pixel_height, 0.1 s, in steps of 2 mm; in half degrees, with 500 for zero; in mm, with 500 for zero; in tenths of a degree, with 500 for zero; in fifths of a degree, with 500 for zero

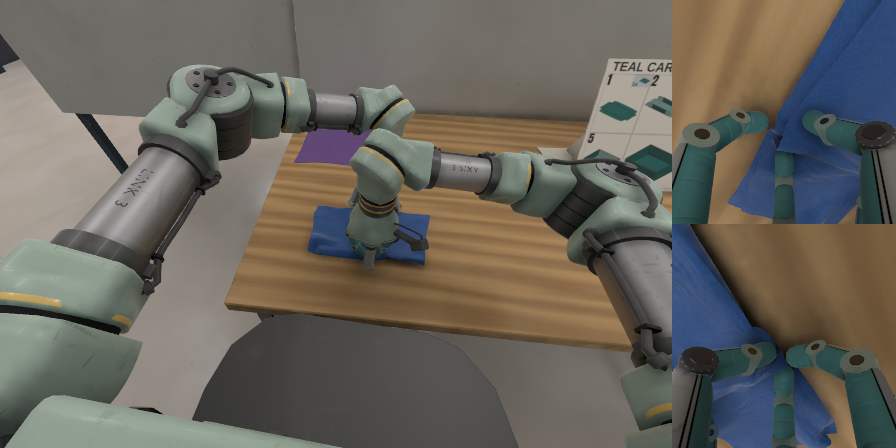R 67 466 317, 0 100 1, -93 0 -36, 11, tips 0 -17 142, 10 6 140, -11 6 140. L 89 463 450, 0 100 0, 78 0 -63, 36, tips 0 27 146, 21 -12 146, -23 -13 146. Base. Head 9 49. Camera 1278, 0 75 66, 100 0 0

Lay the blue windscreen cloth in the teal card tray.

R367254406500500500489t500509496i489494495m511493494 L371211406500500500473t500485494i485509492m517509492 B500500500 E501500
